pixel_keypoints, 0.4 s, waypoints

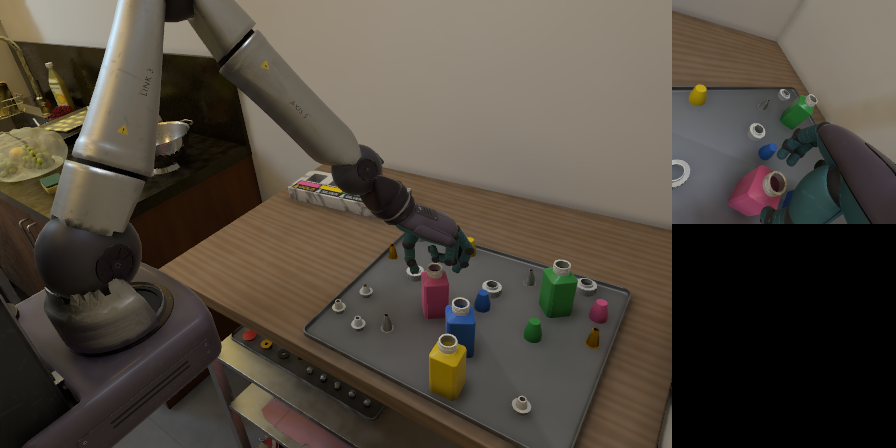R 173 71 820, 14 84 53, 99 -11 -9, 55, tips 15 12 124, 24 82 125, 7 82 125, -9 40 66, -22 39 59. Base. Camera 627, -11 -84 -53

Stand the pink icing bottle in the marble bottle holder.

R595499524580586521615581523t500506500i500492500m500492500r500500500l500500500 B500500500
